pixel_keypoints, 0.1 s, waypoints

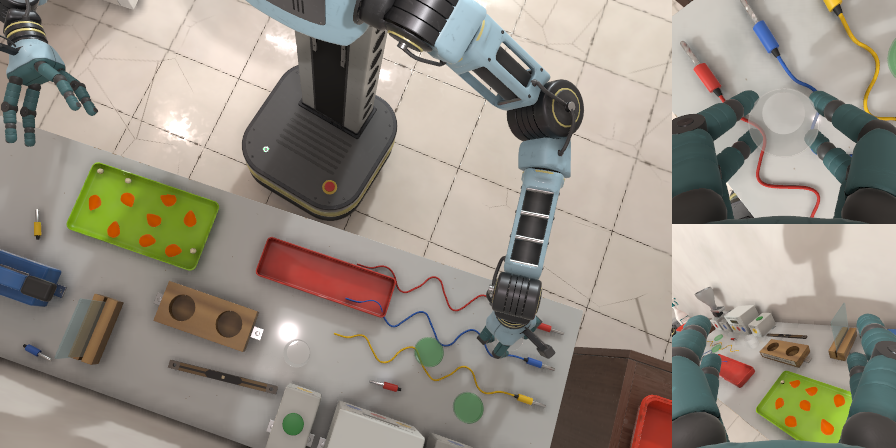R -463 -167 882, 32 94 -11, -90 34 26, 112, tips 19 -66 131, 19 66 131, -19 66 131, -19 -66 131. L 337 220 1066, 21 47 86, -79 60 -14, 38, tips 19 27 131, 19 -27 131, -19 -26 131, -19 26 131. Base. Camera 1136, 1 -20 -98

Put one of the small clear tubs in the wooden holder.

R197246500247321500186369500 L678635477666675480682655478t500495499i500508498m500507499r500493498
